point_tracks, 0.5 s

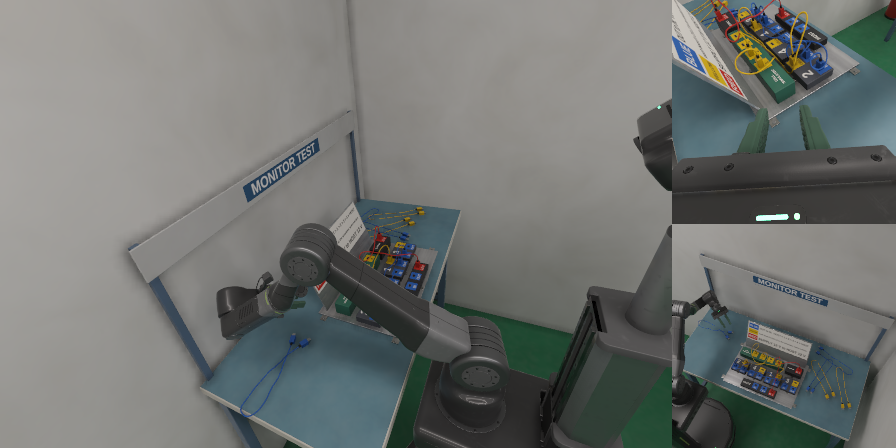R -123 246 1023, 76 13 64, 54 42 -73, 35. Base. Camera 920, -13 -84 -52
0: (263.8, 299.9, 0.947)
1: (293.4, 294.1, 1.043)
2: (301.1, 304.1, 1.003)
base: (0.000, 0.000, 0.000)

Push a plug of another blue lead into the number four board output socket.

0: (259.7, 336.7, 0.974)
1: (289.1, 326.2, 1.070)
2: (296.9, 336.6, 1.030)
